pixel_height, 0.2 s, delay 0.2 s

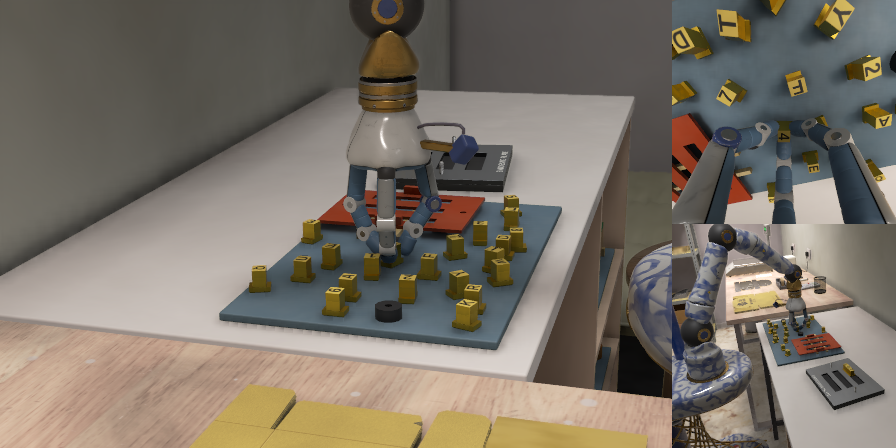R 45 364 1056, 0 100 0, -92 0 -39, 12, tips 0 -15 146, 13 8 146, -11 6 145. Base. Camera 395, -1 31 95, 100 3 0

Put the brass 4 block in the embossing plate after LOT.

R389235041500500500488t500504498i495495497m505498498 B500500500
